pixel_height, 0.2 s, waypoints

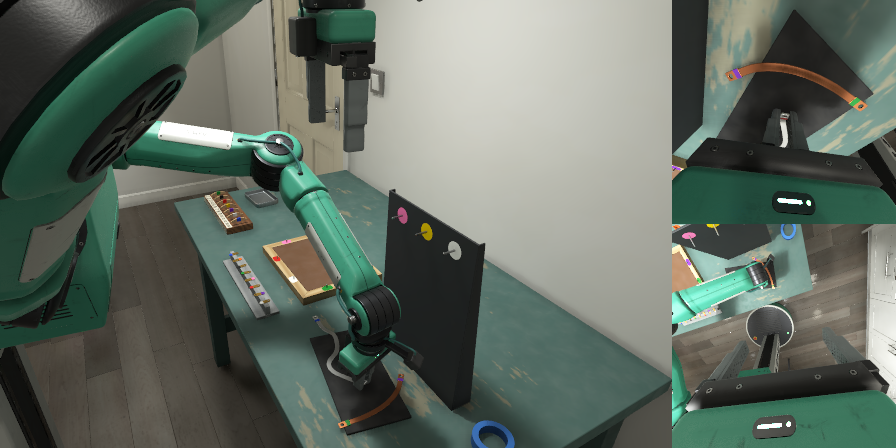R -2 141 519, 0 100 0, 35 0 -94, 110. L 54 704 677, -6 98 19, -71 9 -70, 12. Camera 730, 0 46 89, 100 0 0

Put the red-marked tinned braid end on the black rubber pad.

R333124589500500500500 L361380023500500500488
